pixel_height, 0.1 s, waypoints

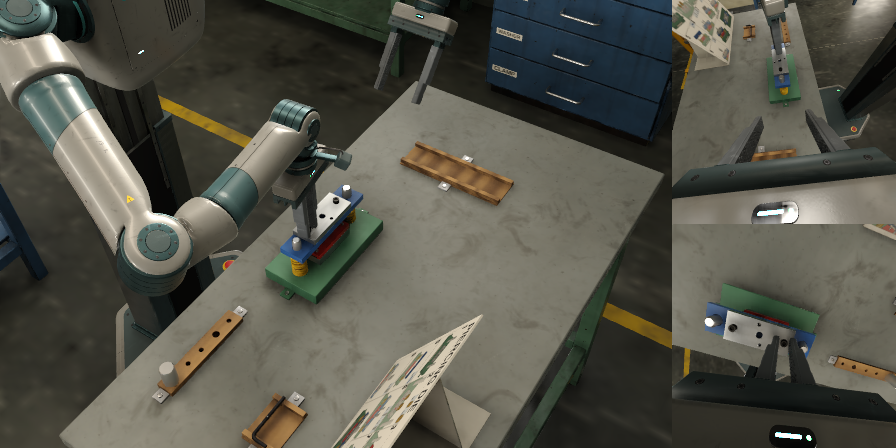R -116 1089 991, 0 100 0, -45 0 -89, 18. L 74 975 1254, -37 77 -52, -81 0 58, 79. Base. Camera 1214, -4 74 67, 100 6 0

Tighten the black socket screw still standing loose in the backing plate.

R306225126500383500500 L397090240500500500500 B500499500
